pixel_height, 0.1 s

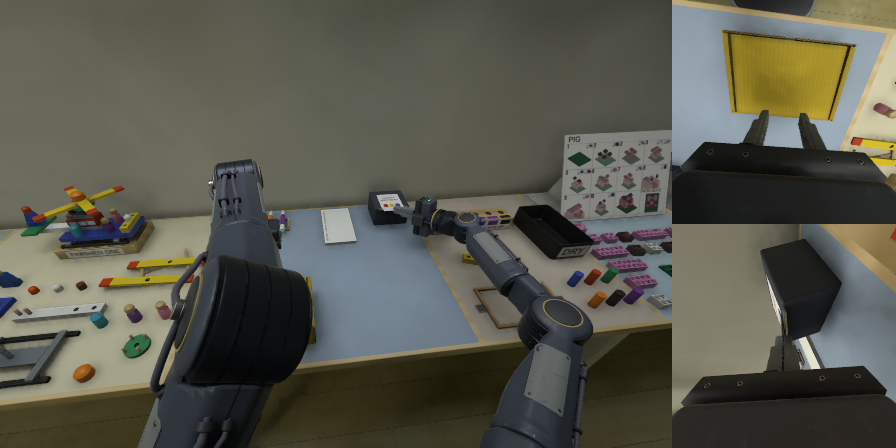R 203 529 749, -70 20 68, 3 97 -26, 0. L -169 465 429, 1 100 -1, -99 1 -14, 43. Base. Camera 613, 0 62 79, 100 0 0

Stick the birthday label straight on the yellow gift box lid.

R397209084500500500499 B500500500
